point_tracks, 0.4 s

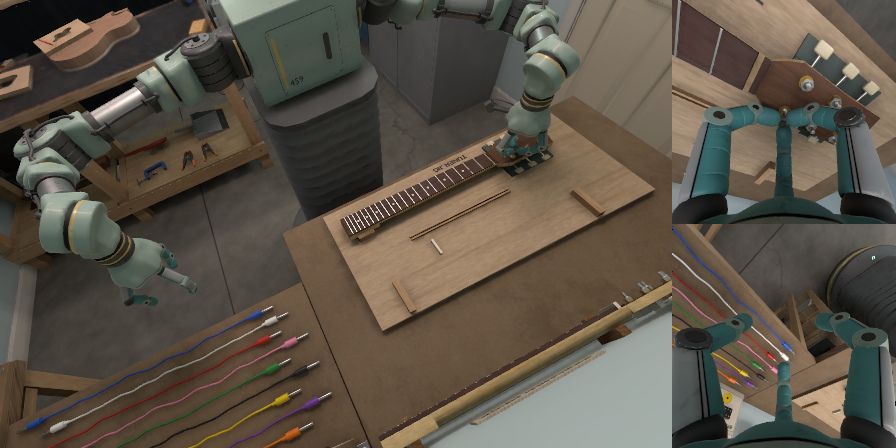R -346 126 672, 16 52 84, 69 -67 28, 80, tips 0 -48 147, 42 24 147, -42 24 147. L 461 -188 828, 16 52 84, 6 -86 52, 10, tips 0 12 132, 12 -7 132, -12 -7 132. Base. Camera 739, -16 -52 -84
0: (130.5, 258.8, 0.571)
1: (150.2, 300.4, 0.658)
2: (189.9, 266.3, 0.686)
3: (0.000, -0.048, 0.147)
4: (0.042, 0.024, 0.147)
5: (-0.042, 0.024, 0.147)
10: (528.8, 113.1, 0.728)
11: (511.4, 146.2, 0.836)
12: (514.0, 154.7, 0.821)
13: (0.000, 0.012, 0.132)
14: (0.012, -0.007, 0.132)
15: (-0.012, -0.007, 0.132)
base: (0.000, 0.000, 0.000)

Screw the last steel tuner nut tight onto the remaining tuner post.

0: (130.6, 258.7, 0.571)
1: (150.3, 300.3, 0.658)
2: (190.0, 266.2, 0.686)
10: (527.7, 115.7, 0.734)
11: (510.7, 148.7, 0.842)
12: (513.0, 156.2, 0.828)
13: (0.000, 0.011, 0.132)
14: (0.009, -0.006, 0.131)
15: (-0.010, -0.006, 0.131)
